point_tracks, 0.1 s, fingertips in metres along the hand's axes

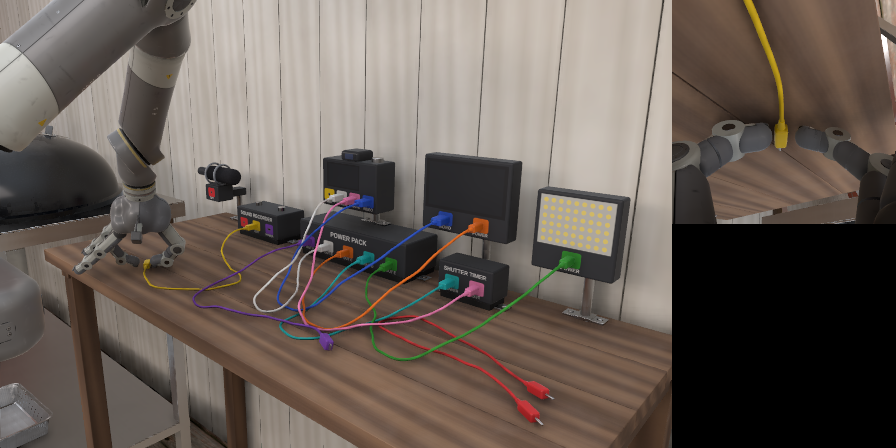R -403 85 1178, -14 82 56, -98 -3 -19, 20, tips 0 -23 157, 30 122 159, 0 20 160, -30 119 162. Base. Camera 392, 0 -97 -25
0: (140.7, 216.4, 1.110)
1: (154.0, 263.4, 1.182)
2: (134.0, 263.0, 1.174)
3 thumb: (0.000, -0.023, 0.157)
4 index: (0.030, 0.122, 0.159)
5 middle: (0.000, 0.020, 0.160)
6 ring: (-0.030, 0.119, 0.162)
base: (0.000, 0.000, 0.000)

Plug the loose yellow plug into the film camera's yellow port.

0: (141.1, 219.3, 1.112)
1: (154.4, 266.0, 1.184)
2: (134.5, 265.6, 1.176)
4 index: (0.030, 0.125, 0.157)
5 middle: (0.000, 0.021, 0.160)
6 ring: (-0.030, 0.124, 0.156)
